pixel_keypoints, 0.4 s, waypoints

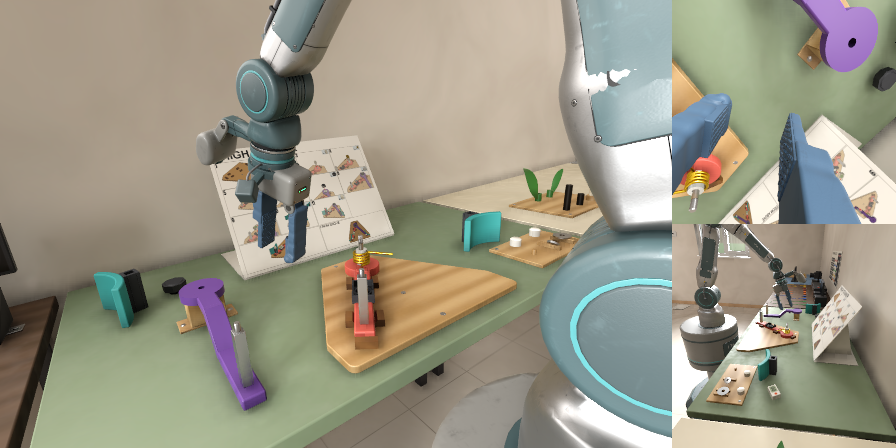R -114 26 591, -15 81 57, -80 -43 41, 48. Base. Camera 321, -7 -95 -29

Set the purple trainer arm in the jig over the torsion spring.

R382447410409550450363548381 B500500500
